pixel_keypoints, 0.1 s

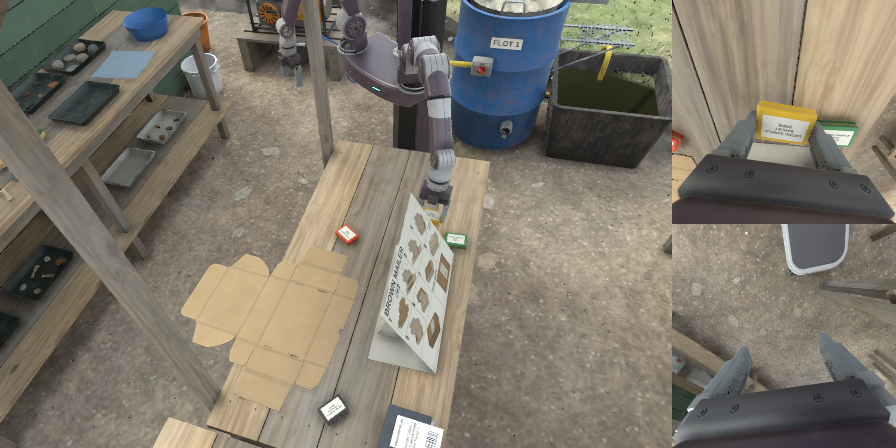R -186 -618 2016, 5 66 75, 61 58 -55, 94. L 322 -30 1598, -2 75 66, 92 28 -29, 71. Base. Camera 1288, -8 -64 -76

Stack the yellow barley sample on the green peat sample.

R452243500 L613452484621499485596492482 B500500500
